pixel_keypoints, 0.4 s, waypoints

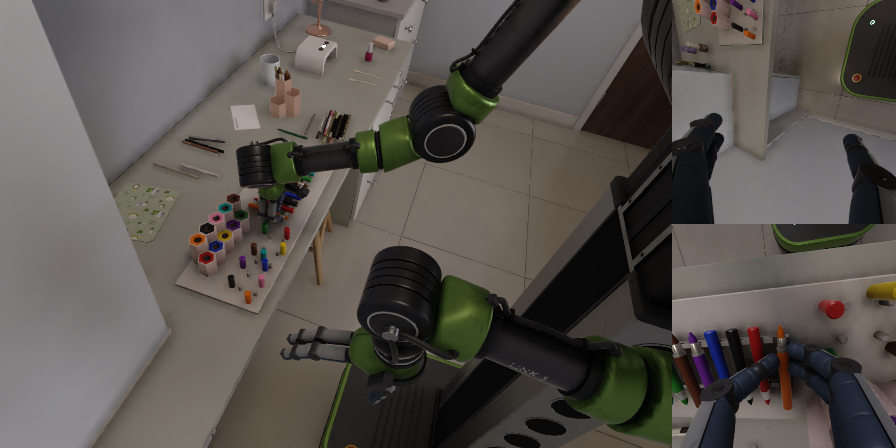R -148 -30 1016, -10 59 80, -33 74 -58, 7, tips 0 -13 145, 12 11 147, -12 11 147. L -1 209 592, -54 44 72, 79 57 24, 126, tips 0 75 145, 12 -74 147, -12 -74 147. Base. Camera 785, 11 -66 -75

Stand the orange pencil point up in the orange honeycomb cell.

R437392453435458434429462434t500512495i500492496m500492496 L551691500 B500500500
